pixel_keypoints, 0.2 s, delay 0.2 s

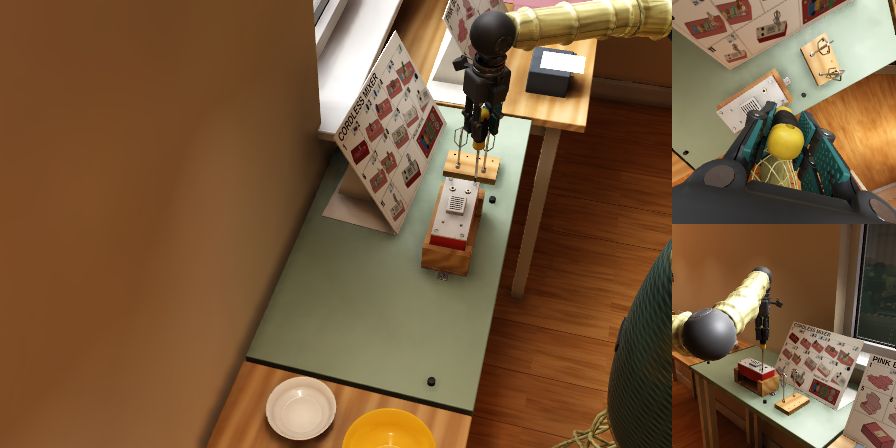R 310 -211 1675, 4 66 75, 90 -35 26, 31. Base. Camera 1393, -4 -67 -74

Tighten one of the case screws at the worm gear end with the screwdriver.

R649285500641362495644343503 B500500500
